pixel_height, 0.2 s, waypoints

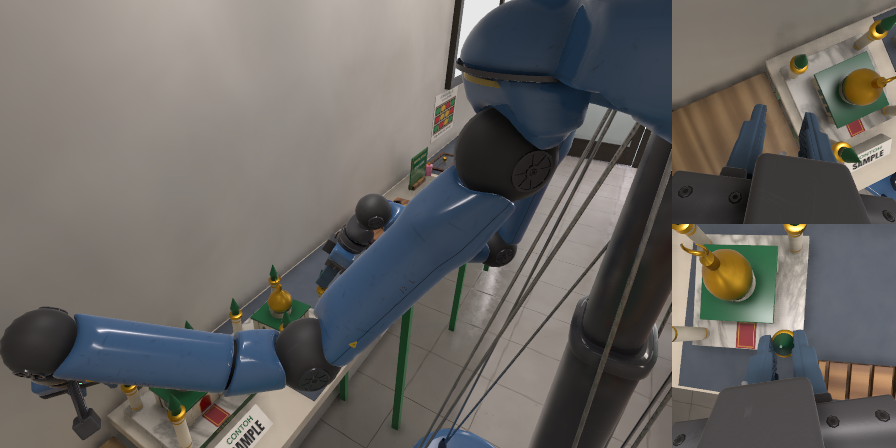R -30 608 791, -47 87 14, 29 0 96, 19. L -384 549 449, -20 87 46, 92 1 39, 34. Base. Camera 754, 0 50 86, 100 1 0

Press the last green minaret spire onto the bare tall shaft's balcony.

R324279141500500500481 L095381205 B500500500
